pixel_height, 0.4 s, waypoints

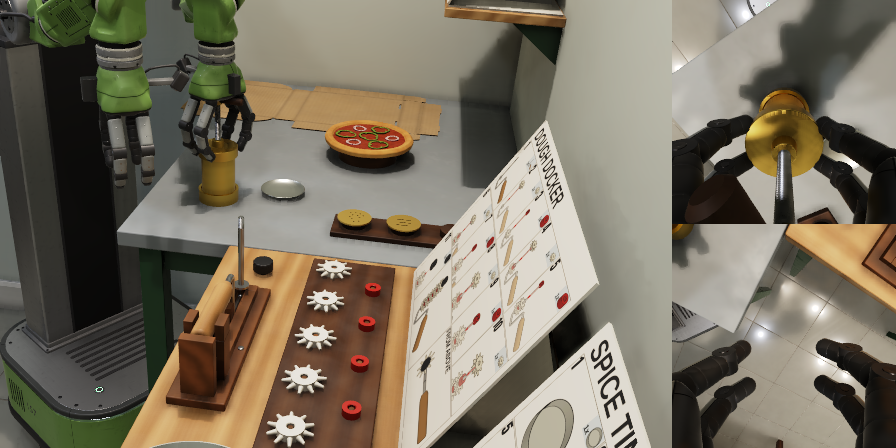R -271 453 1007, 0 100 0, 40 0 -92, 55, tips 19 -36 147, 18 36 147, -18 36 147, -18 -35 146. L -173 504 1227, 0 100 0, 64 0 77, 52, tips 19 34 146, 18 -34 146, -18 -33 146, -18 34 146. Base. Camera 605, 3 46 89, 100 -6 0

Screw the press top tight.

R128166150500500500499i500500500m500500500r500500500 L217148093500609500485t499483496i500526493m500525493r500475493 B500500500
